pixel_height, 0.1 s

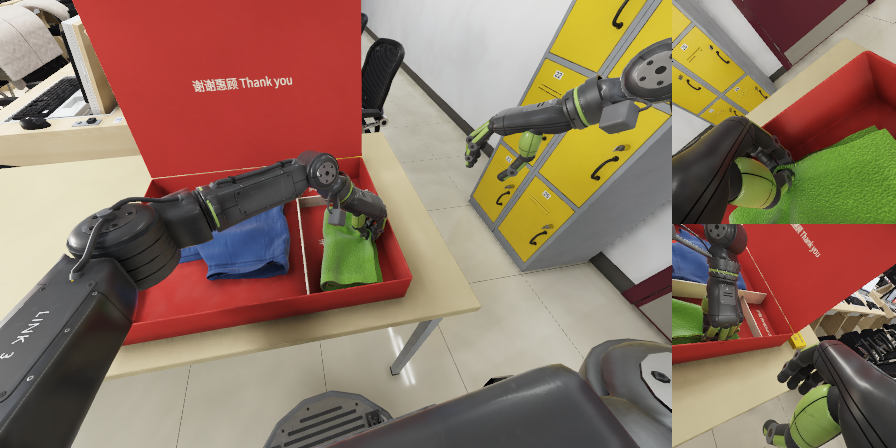R 287 298 404, -8 100 5, -77 -9 64, 44, tips 14 18 124, 21 77 125, 4 77 125, -13 77 122, -27 79 109. L 72 482 385, 1 100 -1, -98 1 -19, 0, tips 16 -48 121, 22 -56 125, 4 -55 124, -13 -50 122, -27 -52 109. Base. Head -16 49. Camera 521, 0 75 66, 100 0 0

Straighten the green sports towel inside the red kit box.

R487166223500500500501t500500500i500500500m500499500r500500500l500500500 L366235040500500500500t503475485i498521491m501508496r500500500l500500500 B500500500
